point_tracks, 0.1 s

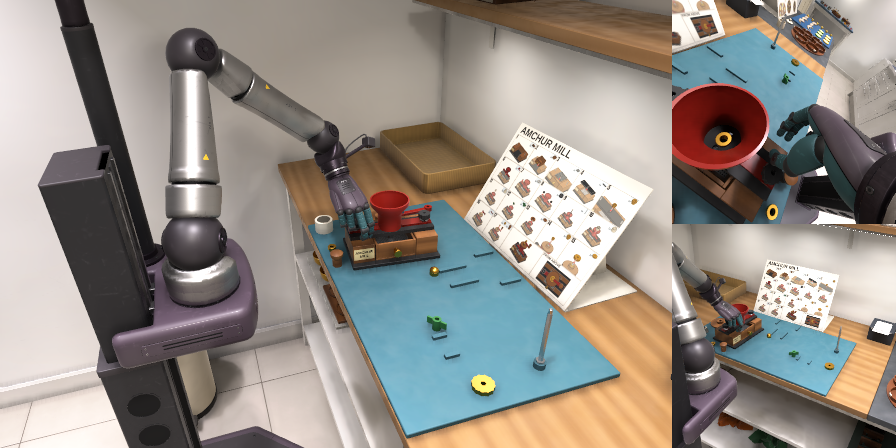R 62 13 1220, 19 82 55, 36 46 -81, 25, tips 22 30 123, 24 70 126, 6 70 125, -10 41 66, -21 40 59. Base. Camera 748, -5 -86 -51
0: (352.5, 185.3, 1.155)
1: (357.2, 224.1, 1.238)
2: (364.7, 232.9, 1.202)
3: (0.022, 0.030, 0.123)
4: (0.024, 0.070, 0.126)
5: (0.006, 0.070, 0.125)
6: (-0.010, 0.041, 0.066)
7: (-0.021, 0.040, 0.059)
base: (0.000, 0.000, 0.000)

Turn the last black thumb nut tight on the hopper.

0: (343.8, 185.0, 1.161)
1: (348.9, 223.6, 1.245)
2: (356.4, 232.6, 1.208)
3: (0.012, 0.028, 0.123)
7: (-0.022, 0.040, 0.058)
